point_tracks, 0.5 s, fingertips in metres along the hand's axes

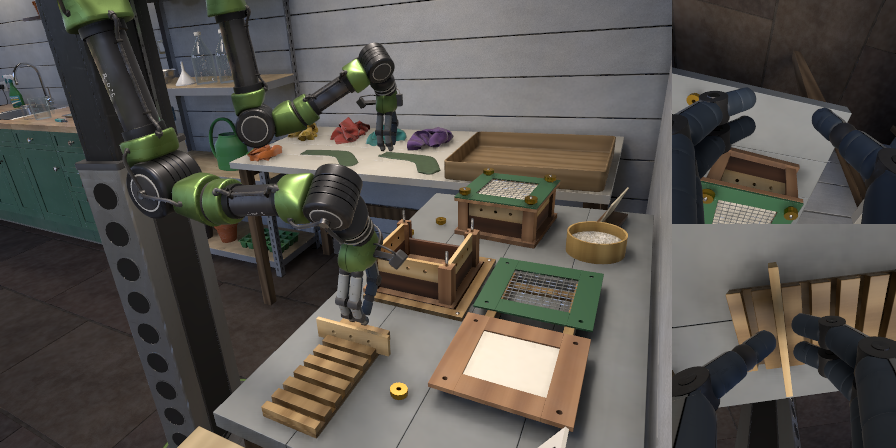R 45 149 835, 5 94 34, -53 32 -79, 12, tips 0 -15 145, 12 14 146, -12 14 146. L 150 -228 1368, 10 91 40, 38 -41 83, 41, tips 0 30 145, 12 -29 146, -12 -29 146. Base. Camera 565, -10 -91 -40
0: (358.6, 245.4, 0.794)
1: (365.7, 305.9, 0.848)
2: (356.7, 314.4, 0.823)
3 thumb: (0.000, -0.015, 0.145)
4 index: (0.012, 0.014, 0.146)
5 middle: (-0.012, 0.014, 0.146)
10: (386.2, 98.2, 1.320)
11: (391.8, 138.7, 1.394)
12: (385.5, 144.7, 1.343)
13 thumb: (0.000, 0.030, 0.145)
14 index: (0.012, -0.029, 0.146)
15 middle: (-0.012, -0.029, 0.146)
base: (0.000, 0.000, 0.000)

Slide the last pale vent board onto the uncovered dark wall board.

0: (361.0, 264.5, 0.810)
1: (368.0, 323.0, 0.863)
2: (359.4, 331.8, 0.838)
3 thumb: (0.000, -0.016, 0.145)
4 index: (0.012, 0.014, 0.147)
10: (386.2, 98.3, 1.320)
11: (391.8, 138.7, 1.394)
12: (385.5, 144.7, 1.343)
